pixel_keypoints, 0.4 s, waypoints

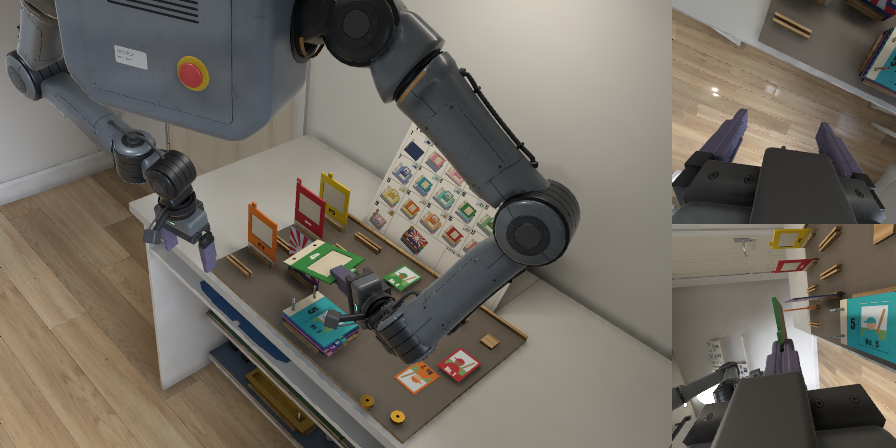R 6 97 1304, -48 -39 78, 11 86 50, 3. L -291 58 1358, 1 70 71, 83 40 -40, 94. Base. Camera 1053, 8 -79 -60

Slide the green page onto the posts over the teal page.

R528674526499617526499628524 L344478500376560500334525500 B500500500
